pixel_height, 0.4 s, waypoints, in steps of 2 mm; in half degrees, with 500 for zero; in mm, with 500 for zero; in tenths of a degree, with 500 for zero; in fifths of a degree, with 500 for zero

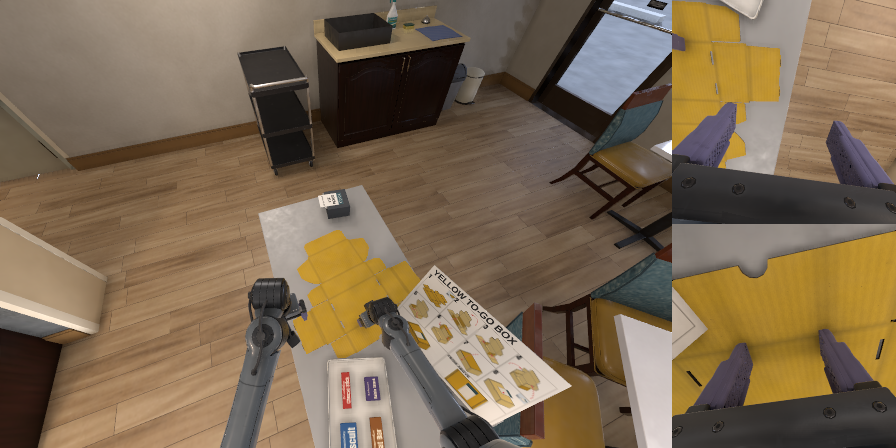R 127 982 274, -8 98 18, -88 2 -47, 70. L -141 739 197, 0 100 0, -94 0 -35, 94. Base. Head -20 54. Camera 1801, 0 81 59, 100 0 0

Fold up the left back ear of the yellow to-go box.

R366316407501503501500 L285320531 B500500500
